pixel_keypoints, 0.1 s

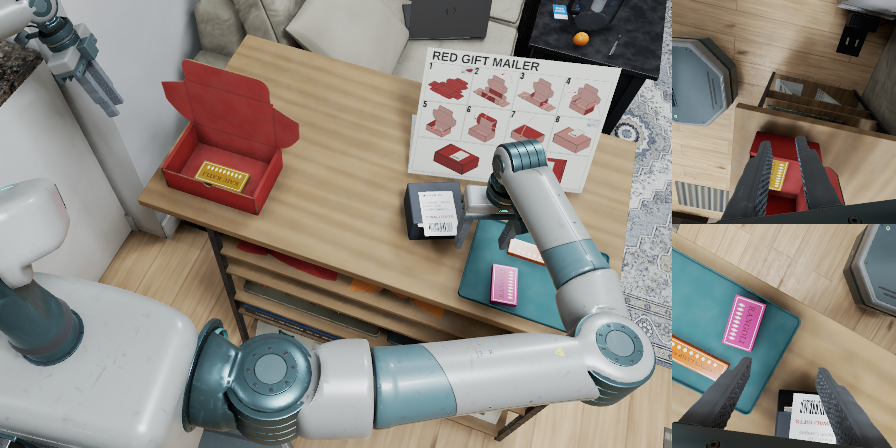R 291 35 1167, -3 52 85, -100 -2 -3, 78. L -488 -261 1273, 30 59 75, 1 -79 62, 29. Base. Camera 2003, 3 -52 -85

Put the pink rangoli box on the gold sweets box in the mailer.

R694510505699560502651550509 L245256500281311500276333500 B500500500
